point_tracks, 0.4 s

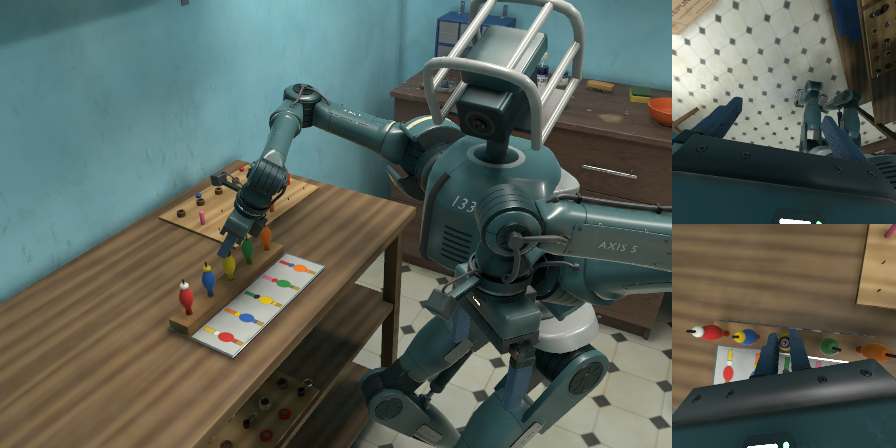R -233 52 1267, -48 68 55, 22 -52 83, 16. L 183 173 739, 1 85 53, -33 -50 80, 110. Base. Camera 822, -2 -85 -53
0: (247.3, 208.1, 1.200)
1: (221.8, 252.3, 1.252)
2: (228.0, 243.0, 1.282)
10: (496.0, 285.9, 0.676)
11: (457.5, 329.4, 0.791)
12: (513.5, 401.8, 0.687)
base: (0.000, 0.000, 0.000)

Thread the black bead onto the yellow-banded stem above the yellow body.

0: (247.2, 208.5, 1.201)
1: (220.7, 254.3, 1.248)
2: (229.0, 241.8, 1.287)
10: (495.8, 285.9, 0.676)
11: (457.4, 329.4, 0.792)
12: (513.3, 401.7, 0.687)
